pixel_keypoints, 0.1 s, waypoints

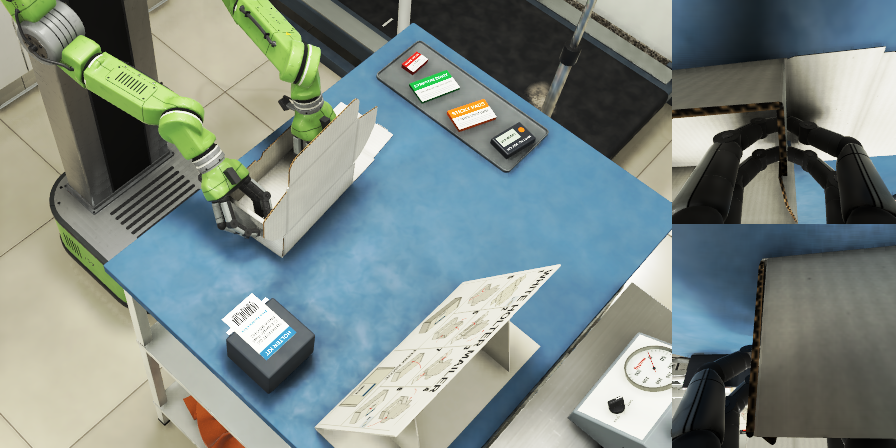R -155 4 1804, 54 78 31, 65 -62 44, 14, tips 19 -20 145, 18 10 143, -18 11 144, -18 -16 144. L -29 -131 1931, 16 69 70, 70 -58 42, 0, tips 19 8 141, 18 -6 142, -18 -6 140, -18 8 140. Base. Camera 1581, 7 -53 -84

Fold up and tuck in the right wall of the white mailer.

R390439500420518501430505499t500500500i500497499m500494499r500501500 L474344508488405508481412508t500486492i500508500m500512494r500487494 B500500501
